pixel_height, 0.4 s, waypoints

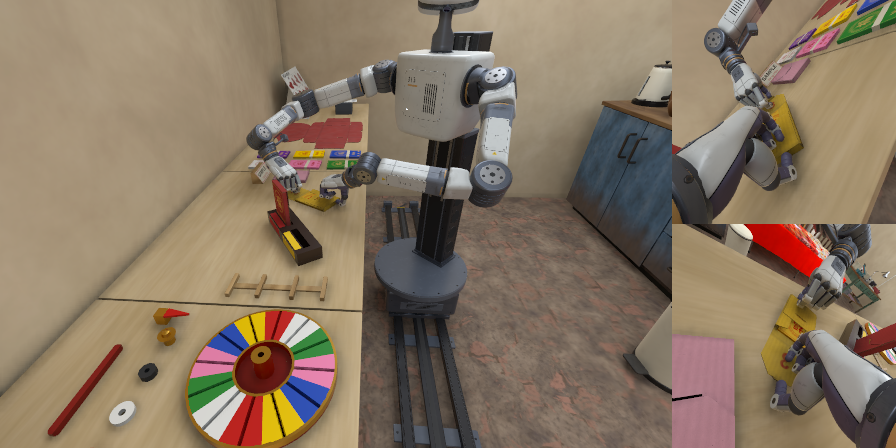R -188 527 1047, 2 100 -2, 78 -3 -62, 19, tips 16 23 106, 17 71 109, 6 43 74, -10 41 66, -21 39 60. L -31 519 950, -20 97 15, 76 25 -60, 10, tips 18 -28 106, 18 -63 107, 7 -44 75, -9 -40 66, -21 -39 59. Base. Camera 525, -2 54 84, 100 4 0

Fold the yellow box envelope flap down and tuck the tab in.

R289191000507500509498t500504499i499503501m500500500l500500500 L331203000499500499505t500500500i498490506m500500500r500500500l500500500 B500500500
